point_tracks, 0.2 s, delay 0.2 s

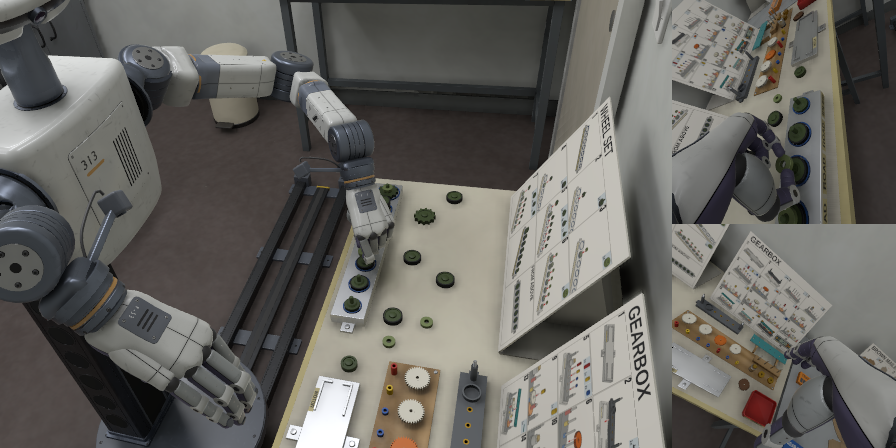R -149 170 636, 9 74 67, 96 11 -26, 96, tips 15 -12 123, 21 106 124, 4 106 125, -13 107 122, -28 104 102. L 57 59 1158, 9 74 67, -24 -63 74, 8, tips 18 -30 107, 18 -62 108, 6 -44 63, -10 -42 56, -22 -42 51. Base. Camera 872, -9 -74 -67
0: (163.5, 310.4, 0.556)
1: (147.8, 372.6, 0.651)
2: (245.4, 392.1, 0.621)
3: (0.015, -0.012, 0.123)
4: (0.021, 0.106, 0.124)
5: (0.004, 0.106, 0.125)
6: (-0.013, 0.107, 0.122)
7: (-0.028, 0.104, 0.102)
10: (360.1, 206.6, 1.078)
11: (362.1, 248.6, 1.168)
12: (366.1, 258.1, 1.148)
13: (0.018, -0.030, 0.107)
14: (0.018, -0.062, 0.108)
15: (0.006, -0.044, 0.063)
16: (-0.010, -0.042, 0.056)
17: (-0.022, -0.042, 0.051)
base: (0.000, 0.000, 0.000)

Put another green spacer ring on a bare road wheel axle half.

0: (163.3, 310.4, 0.556)
1: (147.6, 372.6, 0.651)
2: (245.2, 392.1, 0.621)
10: (361.2, 210.7, 1.086)
11: (363.7, 253.4, 1.173)
12: (366.6, 260.3, 1.159)
13: (0.019, -0.036, 0.104)
14: (0.019, -0.055, 0.105)
17: (-0.021, -0.042, 0.051)
